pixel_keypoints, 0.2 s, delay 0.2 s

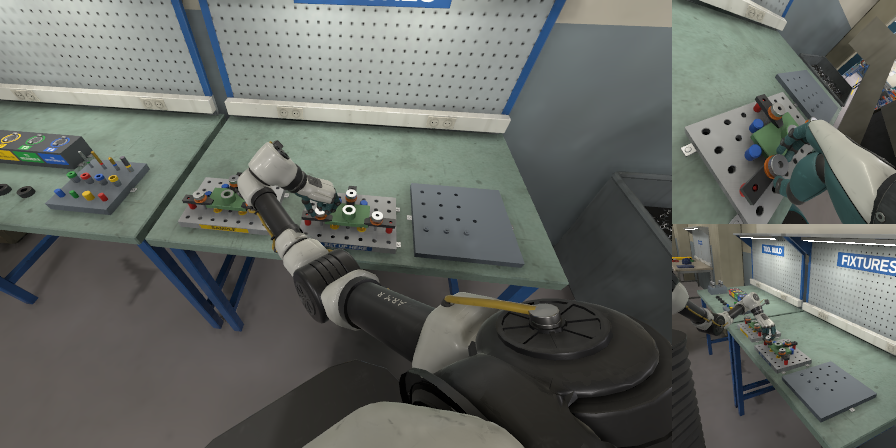R -42 -39 795, 1 64 77, 97 -20 16, 28, tips 10 25 123, 24 69 125, 6 65 124, -10 43 56, -22 42 51. Base. Head -30 50. Camera 1535, 0 -64 -77

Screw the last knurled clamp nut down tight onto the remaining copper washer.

R482410440467471435501455460t505472501i500529500m500531502r500498506l501498505 B500500500
